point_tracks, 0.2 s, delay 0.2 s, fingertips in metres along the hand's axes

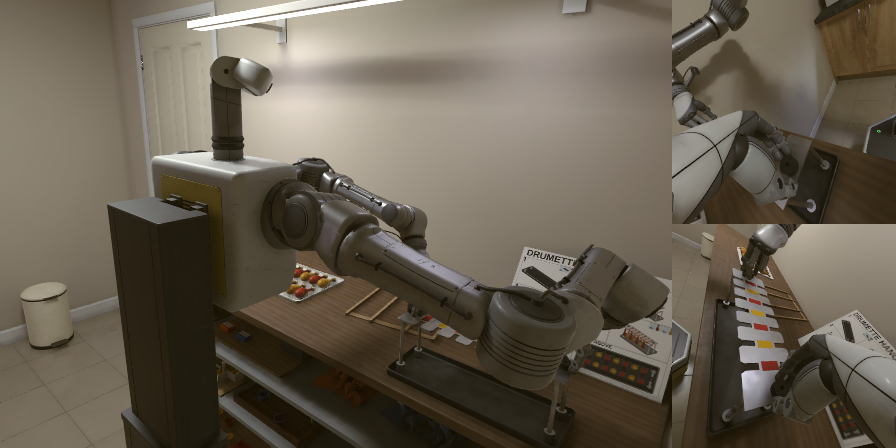R 484 290 914, -3 97 26, -16 -26 95, 20, tips 16 33 134, 26 70 135, 7 69 135, -11 44 67. L 205 218 1148, -3 96 29, -22 -29 93, 34, tips 14 -25 134, 25 -76 135, 7 -75 135, -10 -44 67. Base. Camera 691, 2 -96 -27
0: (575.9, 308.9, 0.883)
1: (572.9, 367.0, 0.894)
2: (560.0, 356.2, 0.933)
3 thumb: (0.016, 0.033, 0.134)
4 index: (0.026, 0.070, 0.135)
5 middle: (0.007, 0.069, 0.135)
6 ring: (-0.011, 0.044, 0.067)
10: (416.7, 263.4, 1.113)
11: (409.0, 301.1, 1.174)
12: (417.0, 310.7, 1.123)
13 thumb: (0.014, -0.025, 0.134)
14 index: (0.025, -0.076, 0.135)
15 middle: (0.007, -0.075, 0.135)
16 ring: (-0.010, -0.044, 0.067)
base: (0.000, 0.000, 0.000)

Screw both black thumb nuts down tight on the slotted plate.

0: (576.7, 309.6, 0.881)
1: (566.5, 364.7, 0.903)
2: (567.0, 359.1, 0.923)
3 thumb: (0.016, 0.043, 0.131)
4 index: (0.025, 0.064, 0.133)
5 middle: (0.007, 0.066, 0.134)
6 ring: (-0.011, 0.045, 0.063)
10: (415.9, 263.7, 1.113)
11: (403.6, 303.1, 1.164)
12: (421.6, 309.7, 1.130)
15 middle: (0.007, -0.076, 0.135)
16 ring: (-0.010, -0.043, 0.071)
